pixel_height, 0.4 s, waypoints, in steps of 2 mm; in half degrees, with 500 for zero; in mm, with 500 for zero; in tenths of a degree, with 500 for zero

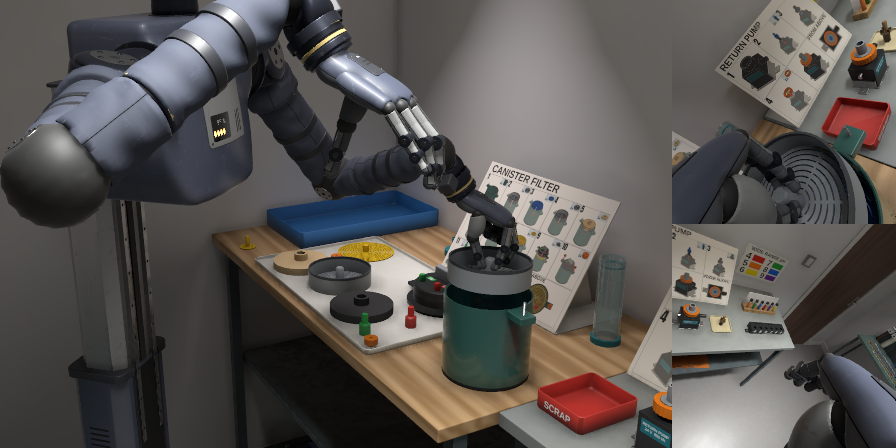R 48 217 864, 0 100 0, 95 0 -31, 96, tips 15 -12 123, 21 106 124, 4 106 125, -13 107 122, -28 104 102. L 273 510 1346, 0 100 0, -100 0 8, 9, tips 15 -32 124, 24 -52 125, 6 -61 126, -10 -43 56, -22 -41 51. Base. Camera 1578, 0 31 95, 100 1 0

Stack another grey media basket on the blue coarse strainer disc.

R380170681 L488304494500500500491t501488496i499503499m500510495r500500499l501501501 B500500500
